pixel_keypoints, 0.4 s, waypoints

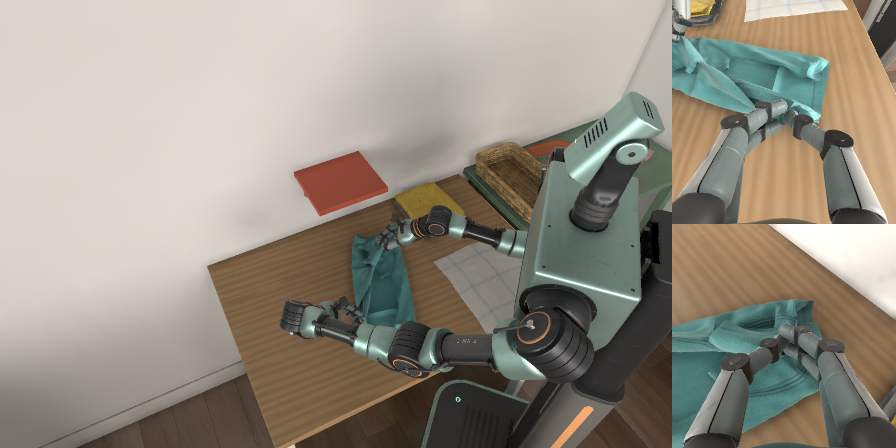R 150 56 1608, -66 28 70, 27 -78 56, 0, tips 0 -3 146, 12 3 148, -12 6 147. L 57 267 1395, 68 15 72, 38 77 -52, 0, tips 0 8 145, 12 -5 148, -12 -10 145. Base. Camera 1297, -3 -68 -74

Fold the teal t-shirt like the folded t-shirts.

R572509501546528502547521502t500507497i500493497m500494497 L490643505518646508516637507t500495498i500508497m500500499 B500500500
